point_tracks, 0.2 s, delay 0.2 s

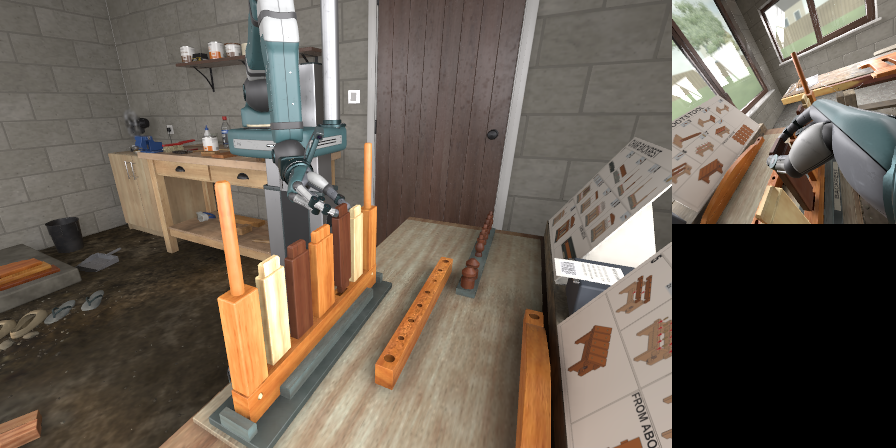R 3 -29 590, 80 52 -31, -51 31 -80, 14, tips 16 27 124, 16 68 125, 6 45 63. Base. Camera 1199, -2 -94 -34
0: (286.9, 175.6, 0.627)
1: (341.4, 204.6, 0.604)
2: (331.8, 209.7, 0.577)
3: (0.016, 0.027, 0.124)
4: (0.016, 0.068, 0.125)
5: (0.006, 0.045, 0.063)
base: (0.000, 0.000, 0.000)

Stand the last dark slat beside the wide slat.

0: (287.0, 179.2, 0.630)
1: (339.1, 209.7, 0.601)
2: (333.6, 212.7, 0.585)
3: (0.019, 0.050, 0.116)
4: (0.019, 0.046, 0.118)
5: (0.006, 0.044, 0.063)
